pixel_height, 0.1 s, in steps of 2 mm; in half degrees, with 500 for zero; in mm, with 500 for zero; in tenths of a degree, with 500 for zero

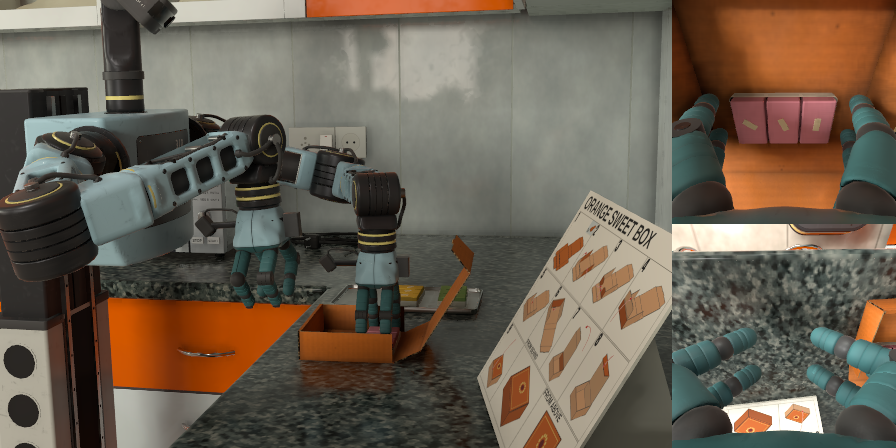R -95 301 1162, 7 100 -2, 23 0 97, 40, tips 19 -28 113, 19 28 113, -19 28 112, -19 -28 112. L 59 401 1357, 1 100 0, 19 0 98, 112, tips 19 67 132, 19 -66 131, -19 -66 131, -19 66 131. Base. Camera 1283, 0 16 99, 100 2 0

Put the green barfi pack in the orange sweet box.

R269304491500500500501t500500500i500501500m500501500r500500500 L379325447500500500500t500500500i500500500m500500500r500500500
